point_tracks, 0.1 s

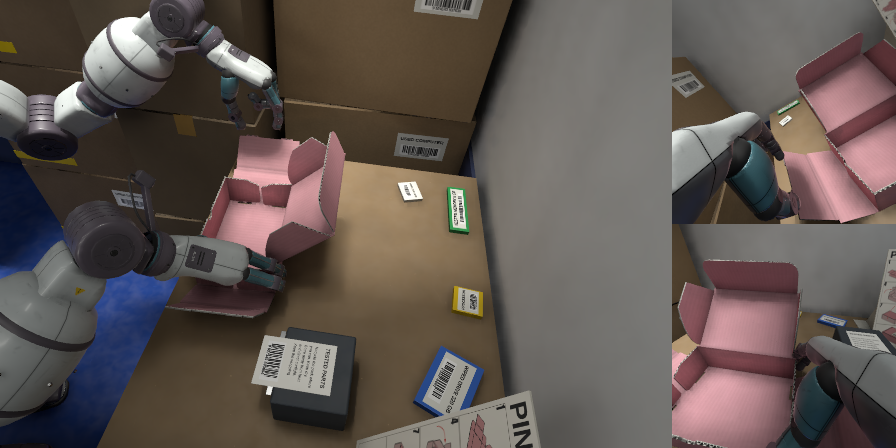R -182 77 756, 0 23 97, 97 22 -6, 119, tips 26 -39 136, 29 142 146, 6 139 148. L -168 -222 907, 6 72 69, -99 -2 11, 38, tips 21 -18 153, 21 -98 155, 9 -55 93. Base. Camera 1415, 5 -67 -74
0: (215.6, 254.7, 0.639)
1: (197.7, 256.7, 0.760)
2: (271.4, 274.1, 0.752)
3: (0.026, -0.039, 0.136)
4: (0.029, 0.142, 0.146)
5: (0.006, 0.139, 0.148)
10: (246.0, 66.9, 0.824)
11: (244.7, 120.9, 0.910)
12: (270.5, 120.7, 0.904)
13: (0.021, -0.018, 0.153)
14: (0.021, -0.098, 0.155)
15: (0.009, -0.055, 0.093)
base: (0.000, 0.000, 0.000)

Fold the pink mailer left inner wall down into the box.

0: (215.1, 256.6, 0.649)
1: (198.9, 259.6, 0.770)
2: (271.7, 275.4, 0.760)
3: (0.022, -0.032, 0.140)
4: (0.030, 0.138, 0.148)
10: (243.7, 79.8, 0.867)
11: (250.2, 131.7, 0.952)
12: (274.6, 126.9, 0.945)
13: (0.021, -0.017, 0.153)
14: (0.021, -0.097, 0.155)
15: (0.009, -0.055, 0.092)
